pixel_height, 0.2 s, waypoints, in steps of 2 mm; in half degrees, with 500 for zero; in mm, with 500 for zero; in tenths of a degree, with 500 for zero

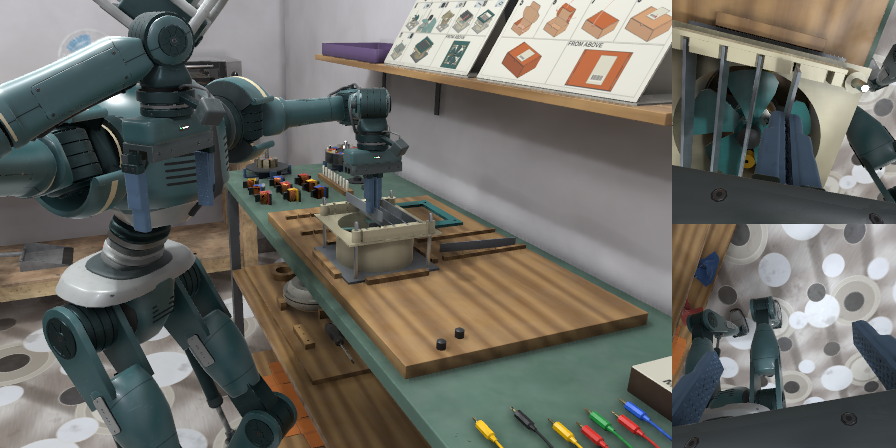R -206 233 734, 0 100 0, -45 0 -89, 110. L 78 367 1174, 2 100 -5, -93 0 -36, 2. Base. Camera 1333, 0 33 95, 100 -1 0

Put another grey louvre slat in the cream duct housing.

L372208480500500500498 B500500500
